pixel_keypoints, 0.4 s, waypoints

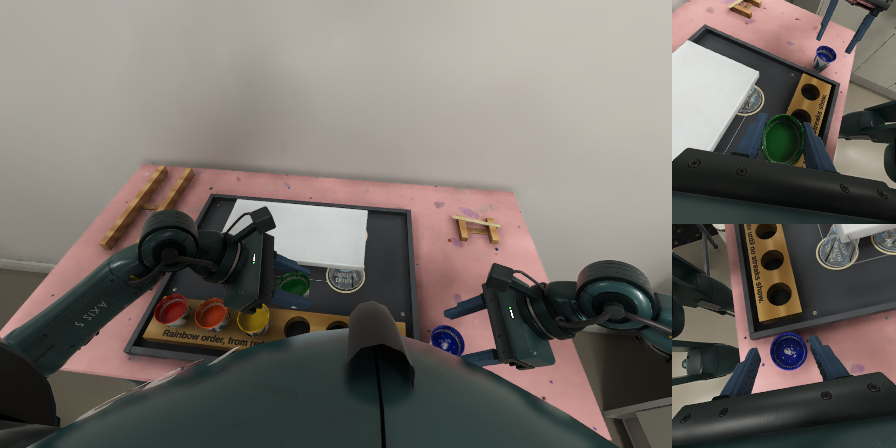R 192 179 465, -55 49 68, 11 -76 64, 65. L -55 103 477, 70 40 59, 10 76 -64, 44. Base. Head 6 50. Camera 553, 0 -64 -77

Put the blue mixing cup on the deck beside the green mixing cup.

R694635500623708500615628500 L399599525463658519464607513 E500500
